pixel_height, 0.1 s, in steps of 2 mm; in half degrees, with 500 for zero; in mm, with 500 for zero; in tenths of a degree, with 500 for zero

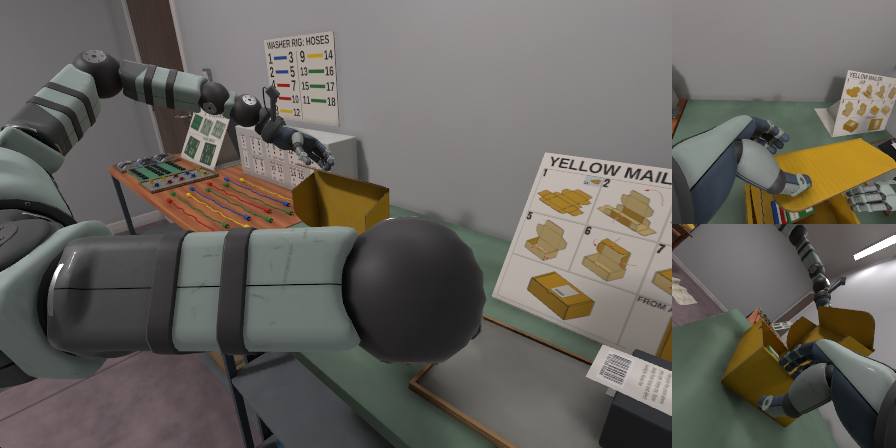R 29 395 565, -29 83 47, -44 -56 71, 48, tips 13 11 105, 17 71 105, 3 72 104, -11 68 102. L -51 213 798, 46 50 -73, -69 -31 -65, 51, tips 12 -7 105, 17 -71 105, 3 -70 105, -10 -71 102. Base. Camera 1317, -3 41 91, 100 6 0

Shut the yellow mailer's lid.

R364297454496500499485t500500500i501494501m500492502r500501500 L318161552500500500501t500500500i500499501m500500500r500500500 B500500500
